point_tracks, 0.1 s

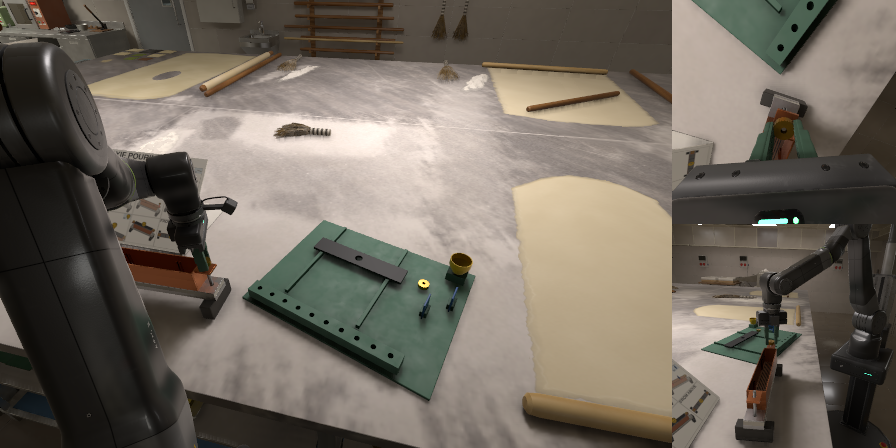R -302 84 756, 0 79 61, 22 59 -77, 25. Base. Camera 677, 0 -79 -61
0: (188.4, 217.7, 0.683)
1: (203.4, 253.3, 0.773)
2: (201.6, 266.8, 0.738)
base: (0.000, 0.000, 0.000)

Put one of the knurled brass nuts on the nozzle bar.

0: (188.5, 218.3, 0.682)
1: (205.1, 257.6, 0.763)
2: (200.2, 263.5, 0.748)
